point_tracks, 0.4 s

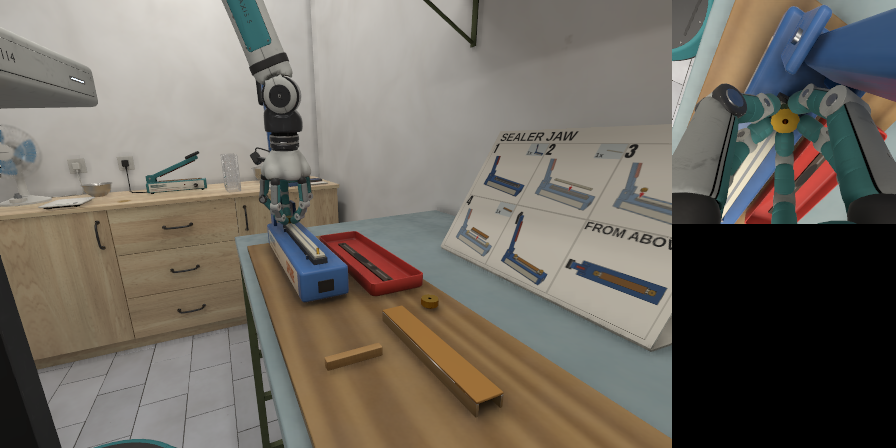R -107 -18 732, -1 93 38, 100 3 -4, 22, tips 0 -19 146, 19 -6 147, 12 15 146, -10 15 145, -17 -5 146. Camera 266, -4 -97 -25
0: (284.6, 161.7, 0.687)
1: (278.0, 214.8, 0.733)
2: (296.6, 215.3, 0.731)
3: (0.000, -0.019, 0.146)
4: (0.019, -0.006, 0.147)
5: (0.012, 0.015, 0.146)
6: (-0.010, 0.015, 0.145)
7: (-0.017, -0.005, 0.146)

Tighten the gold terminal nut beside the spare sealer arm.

0: (285.5, 161.1, 0.680)
1: (276.7, 214.9, 0.723)
2: (297.2, 212.3, 0.740)
3: (0.000, -0.022, 0.146)
4: (0.022, -0.007, 0.146)
5: (0.015, 0.018, 0.145)
6: (-0.012, 0.018, 0.144)
7: (-0.020, -0.006, 0.144)
